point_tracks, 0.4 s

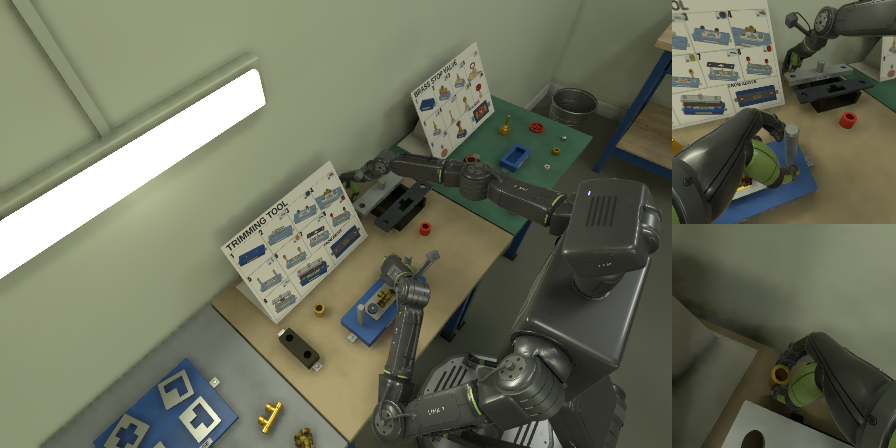R 32 -90 1468, -18 79 58, -74 -50 45, 25, tips 15 23 124, 23 63 125, 7 63 125, -10 43 56, -22 42 51. L 204 129 1220, 43 14 89, 73 53 -43, 46, tips 15 -16 124, 24 -77 125, 6 -77 126, -10 -40 66, -21 -39 60. Base. Camera 1143, -6 -60 -79
0: (351.0, 168.4, 1.398)
1: (348.9, 200.8, 1.458)
2: (339.3, 194.8, 1.478)
3: (0.015, 0.023, 0.124)
4: (0.023, 0.063, 0.125)
5: (0.007, 0.063, 0.125)
6: (-0.010, 0.043, 0.056)
7: (-0.022, 0.042, 0.051)
10: (391.7, 264.6, 1.113)
11: (413.1, 273.2, 1.206)
12: (395.1, 260.4, 1.234)
13: (0.015, -0.016, 0.124)
14: (0.024, -0.077, 0.125)
15: (0.006, -0.077, 0.126)
16: (-0.010, -0.040, 0.066)
17: (-0.021, -0.039, 0.060)
base: (0.000, 0.000, 0.000)

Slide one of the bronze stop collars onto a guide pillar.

0: (351.2, 160.2, 1.365)
1: (347.4, 192.6, 1.428)
2: (340.8, 188.6, 1.442)
3: (0.016, 0.038, 0.120)
4: (0.022, 0.055, 0.123)
5: (0.006, 0.057, 0.123)
6: (-0.011, 0.043, 0.055)
10: (373.8, 269.4, 1.077)
11: (398.1, 278.1, 1.168)
12: (380.5, 264.3, 1.198)
15: (0.006, -0.077, 0.125)
